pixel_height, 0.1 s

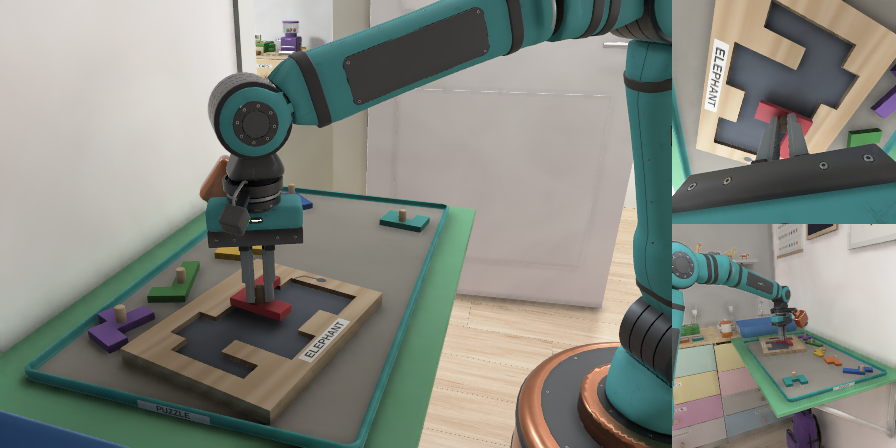R -97 361 625, 0 100 0, -99 0 -12, 11. Camera 416, 0 40 92, 100 0 0

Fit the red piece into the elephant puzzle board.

R259294049500500500489
